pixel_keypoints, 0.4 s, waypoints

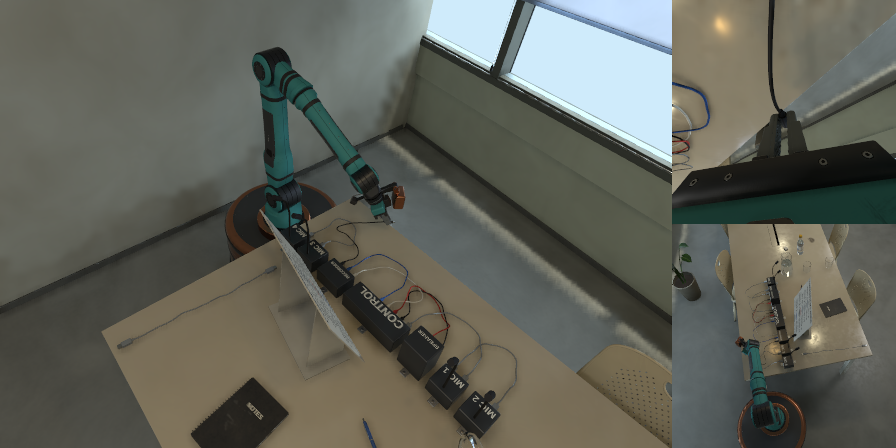R 198 -15 1603, 44 63 64, 0 -71 70, 10. Base. Camera 1929, 7 -70 -71

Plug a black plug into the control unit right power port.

R552464480561506470564501465 B500500500
